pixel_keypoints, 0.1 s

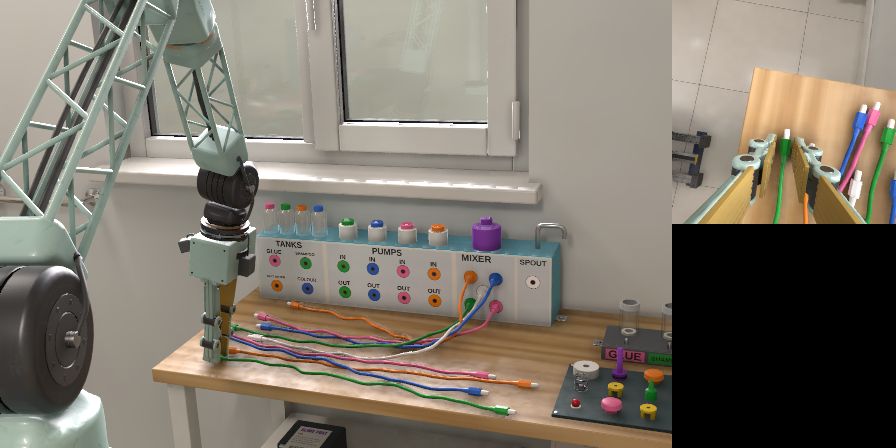R -232 239 1760, -11 93 35, 35 -29 89, 23. Camera 761, -6 -95 -29

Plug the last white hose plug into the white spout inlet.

R384595499376685501384673498
